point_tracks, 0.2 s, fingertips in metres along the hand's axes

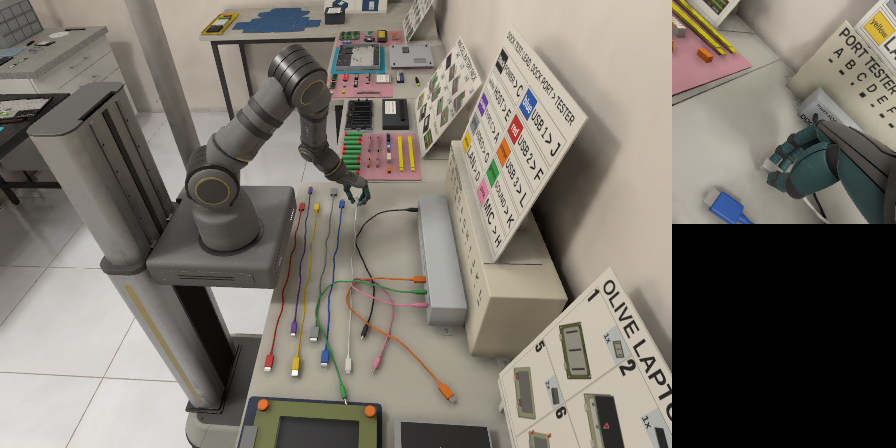R 60 -68 1173, 6 70 71, 99 7 -16, 7, tips 12 29 104, 21 48 105, 6 50 105. Base. Camera 776, -5 -74 -67
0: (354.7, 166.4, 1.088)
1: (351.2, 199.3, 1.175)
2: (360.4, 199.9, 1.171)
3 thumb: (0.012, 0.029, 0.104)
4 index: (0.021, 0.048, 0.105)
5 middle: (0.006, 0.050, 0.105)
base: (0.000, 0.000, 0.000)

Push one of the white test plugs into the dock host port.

0: (357.9, 162.2, 1.073)
1: (355.7, 195.8, 1.160)
2: (362.4, 197.1, 1.154)
3 thumb: (0.015, 0.049, 0.095)
4 index: (0.018, 0.036, 0.101)
5 middle: (0.005, 0.040, 0.100)
